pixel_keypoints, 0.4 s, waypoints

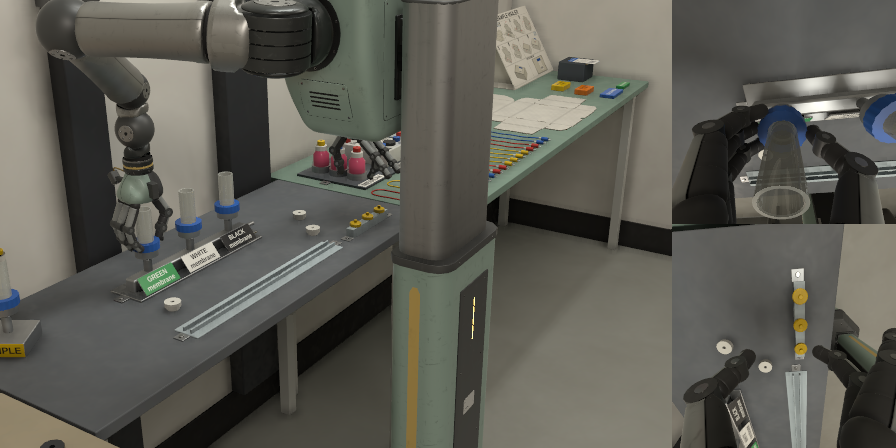R 47 -128 2094, 3 93 36, 84 18 -52, 66, tips 0 -43 145, 23 103 129, 0 41 146, -23 102 129. L -393 29 1799, 1 93 38, 69 -28 67, 52, tips 0 34 144, 23 -26 146, 0 -36 147, -23 -29 146. Base. Camera 806, -1 -93 -38

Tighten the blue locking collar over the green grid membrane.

R518346500505415499533422500t500501500i500500500m500500500r500500500 L305437499324518486296520511t500479494i500506498m500517497r500509497 B500500500
